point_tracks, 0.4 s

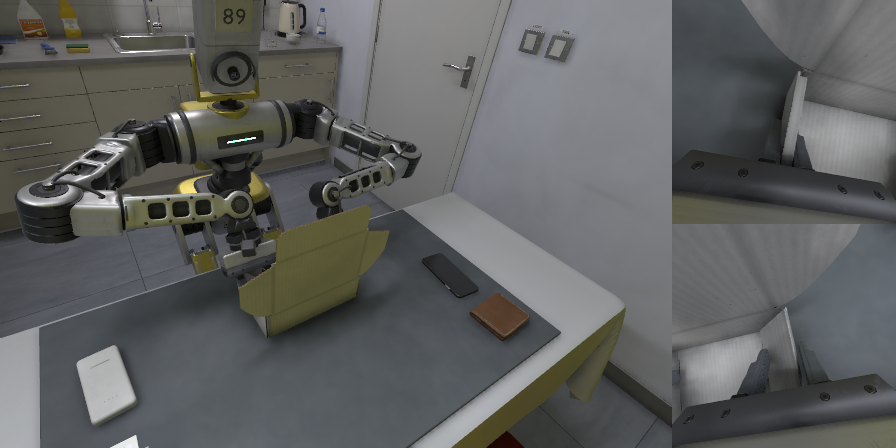R -157 161 764, 21 96 19, -83 28 -49, 40. L 18 130 891, 20 96 21, -82 28 -49, 9. Base. Camera 1412, 8 -80 -59
0: (245.4, 245.5, 0.741)
1: (273.2, 294.2, 0.779)
2: (246.7, 305.1, 0.749)
10: (332.3, 229.5, 0.866)
11: (337.3, 278.3, 0.884)
12: (347.0, 274.1, 0.899)
base: (0.000, 0.000, 0.000)

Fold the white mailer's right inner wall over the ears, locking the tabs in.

0: (242.1, 251.3, 0.744)
1: (264.1, 302.0, 0.775)
2: (249.2, 308.2, 0.759)
10: (332.1, 230.1, 0.867)
11: (337.9, 278.9, 0.884)
12: (347.0, 274.9, 0.897)
